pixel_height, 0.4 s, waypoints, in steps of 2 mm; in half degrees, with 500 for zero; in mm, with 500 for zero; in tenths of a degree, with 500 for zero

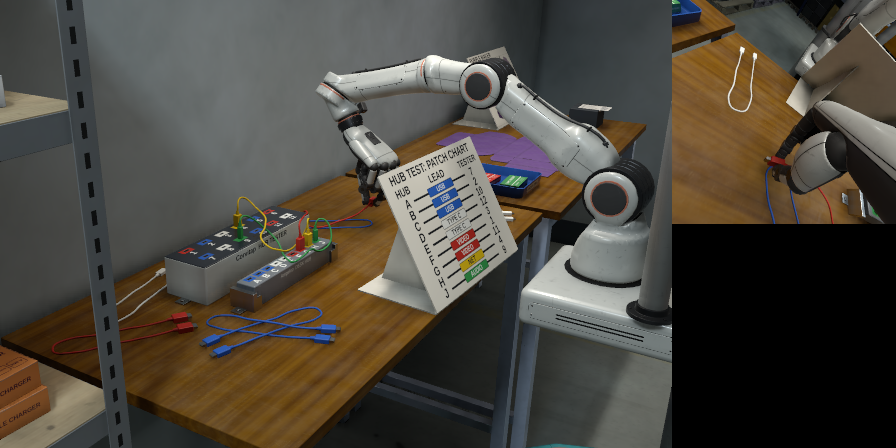R 101 618 1801, -9 100 4, 82 10 -56, 0, tips 19 47 176, 25 74 176, 9 64 89, -14 60 80, -31 59 72. Base. Camera 1560, 0 36 93, 100 -1 0

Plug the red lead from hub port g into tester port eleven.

R371193479499436498499t503516495i502486494m500500500r500500500l501500500 B500500500
